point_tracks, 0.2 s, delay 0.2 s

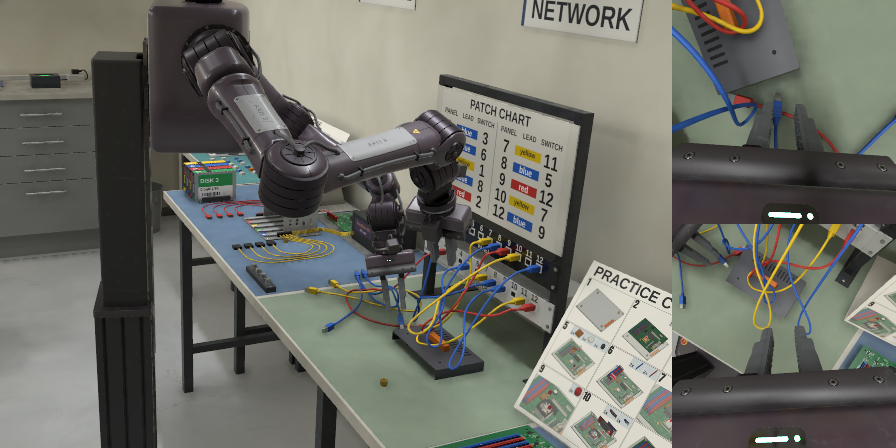R 202 61 1504, 17 75 64, 87 19 -45, 23. L 137 185 1826, 13 99 6, -99 13 3, 23. Base. Camera 805, 4 -95 -31
0: (436.8, 206.9, 1.427)
1: (431.8, 253.2, 1.514)
2: (452.9, 257.9, 1.494)
10: (388.1, 252.2, 1.819)
11: (385.4, 305.1, 1.827)
12: (403.9, 302.8, 1.825)
base: (0.000, 0.000, 0.000)

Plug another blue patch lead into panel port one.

0: (436.7, 206.8, 1.428)
1: (431.6, 253.1, 1.514)
2: (452.8, 257.8, 1.494)
10: (388.4, 262.4, 1.832)
11: (389.0, 314.7, 1.843)
12: (407.2, 311.5, 1.839)
